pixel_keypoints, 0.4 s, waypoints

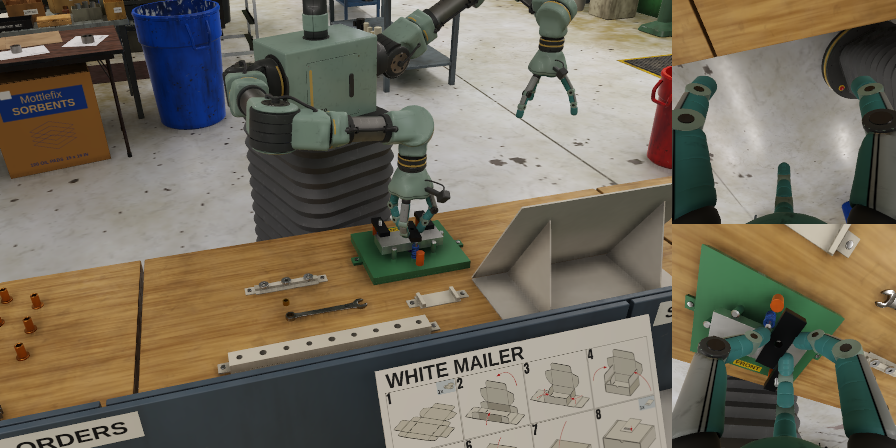R 160 9 1293, 2 85 52, -98 11 -14, 25, tips 0 -25 147, 15 11 145, -14 11 145. L 544 -312 1554, 3 85 52, -83 31 -46, 142, tips 0 82 147, 71 -41 147, -71 -41 147. Base. Camera 788, -3 -86 -52

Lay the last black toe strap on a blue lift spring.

R579434510583504509569507510t500508497i497496498m503495498 L710256499682333499723314499 B500500500
